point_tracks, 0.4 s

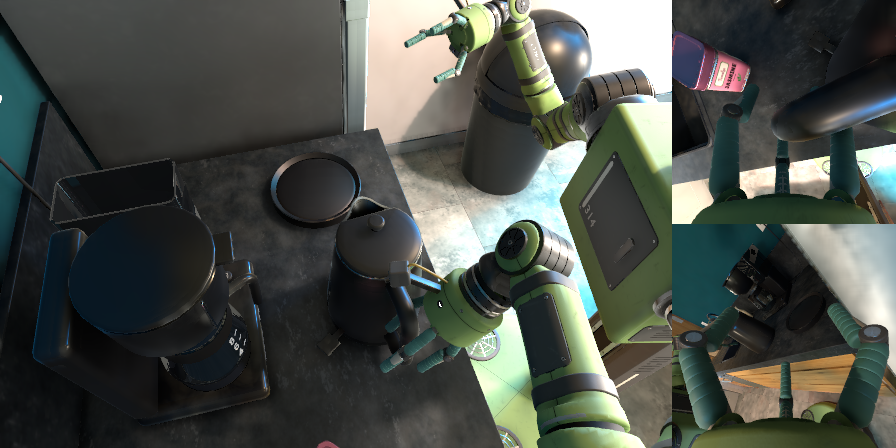R 172 -336 913, -83 50 -23, -51 -53 68, 102. L 90 175 637, -55 61 56, -25 -77 59, 66. Camera 748, -3 -57 -82
0: (469.3, 27.5, 0.941)
1: (443.3, 61.1, 0.872)
2: (403.7, 43.7, 0.955)
10: (462.5, 305.5, 0.570)
11: (390.8, 322.6, 0.663)
12: (411.5, 380.7, 0.612)

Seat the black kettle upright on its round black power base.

0: (469.4, 27.4, 0.941)
1: (443.3, 61.0, 0.872)
2: (403.8, 43.7, 0.955)
10: (462.5, 305.6, 0.570)
11: (395.3, 335.5, 0.651)
12: (406.3, 366.3, 0.624)
